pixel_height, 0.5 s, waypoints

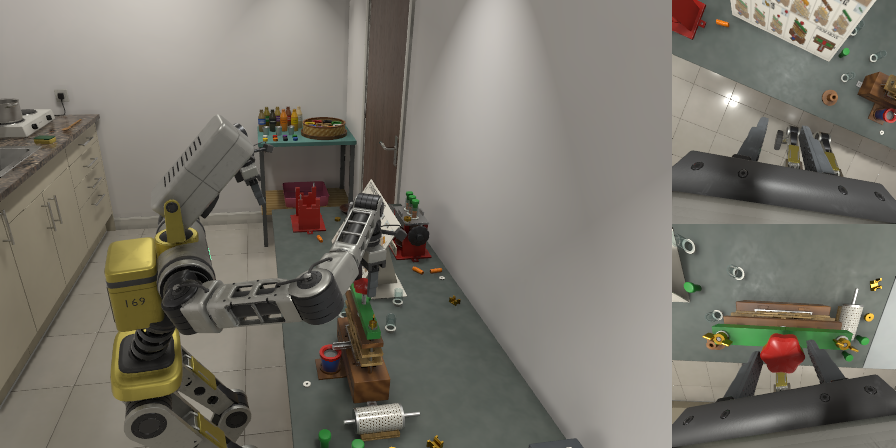R 82 650 1013, 0 100 0, 43 0 -91, 62. L -227 577 1387, 28 95 10, 33 0 -94, 44. Base. Camera 911, 1 43 90, 100 -2 0

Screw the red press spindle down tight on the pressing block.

R363284262500500500490 L258197335500499500500 B500500500
